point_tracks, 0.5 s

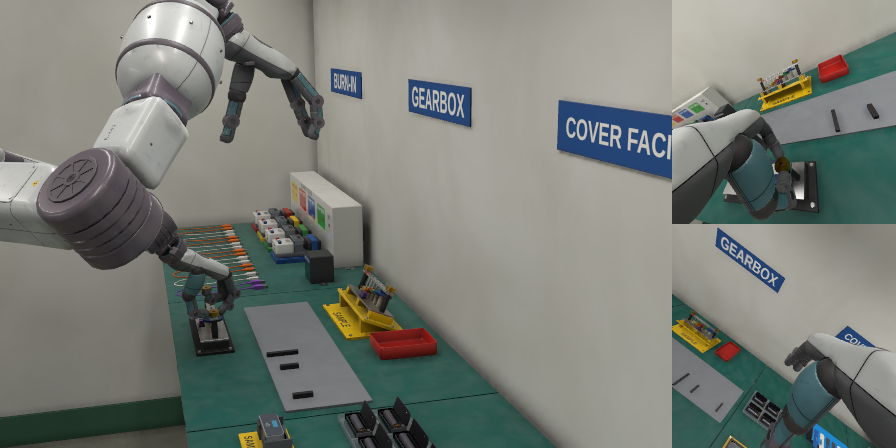R -111 -157 1408, 2 97 22, 94 -10 32, 119, tips 21 -14 152, 30 130 154, 6 130 155. L -276 207 1895, 5 97 23, -78 19 -60, 11, tips 24 -35 133, 26 -78 136, 9 -54 93. Base. Camera 691, -2 -98 -22
0: (265.4, 56.2, 1.381)
1: (227.7, 131.8, 1.385)
2: (308.0, 126.8, 1.430)
3: (0.021, -0.014, 0.152)
4: (0.030, 0.130, 0.154)
5: (0.006, 0.130, 0.155)
10: (207.7, 263.8, 1.867)
11: (206.5, 316.7, 1.886)
12: (218.3, 313.2, 1.904)
13: (0.024, -0.035, 0.133)
14: (0.026, -0.078, 0.136)
15: (0.009, -0.054, 0.093)
base: (0.000, 0.000, 0.000)

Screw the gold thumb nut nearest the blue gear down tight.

0: (265.2, 56.1, 1.382)
1: (227.5, 131.7, 1.386)
2: (307.8, 126.6, 1.430)
10: (208.1, 263.6, 1.869)
11: (208.8, 315.6, 1.892)
12: (217.5, 314.1, 1.898)
13: (0.027, -0.056, 0.123)
14: (0.030, -0.060, 0.125)
15: (0.009, -0.054, 0.085)
